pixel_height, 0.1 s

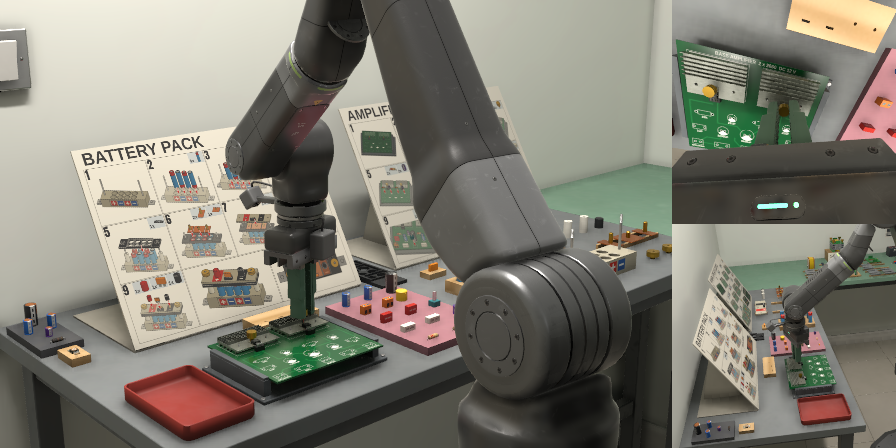R -53 476 1285, 0 100 0, 52 0 85, 11. Base. Camera 529, 0 27 96, 100 1 0

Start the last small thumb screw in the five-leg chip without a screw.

R302308050500500500496 B500500500
